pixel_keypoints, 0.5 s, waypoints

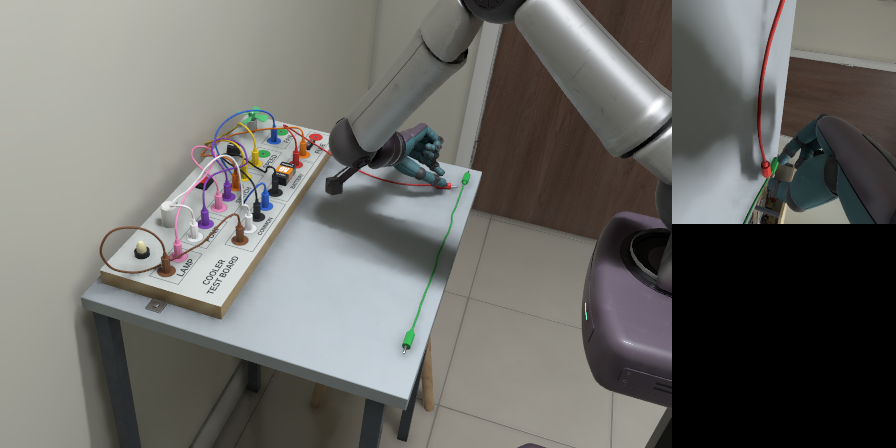R 184 -86 1255, 79 49 37, 2 -63 78, 9, tips 15 30 124, 16 63 125, 6 44 74, -10 40 66, -21 39 59. Base. Camera 1534, 7 -79 -61

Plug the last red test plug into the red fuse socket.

R549386508601447507599431510t500500500i500501500m500500500r500500500l500500499 B500500500
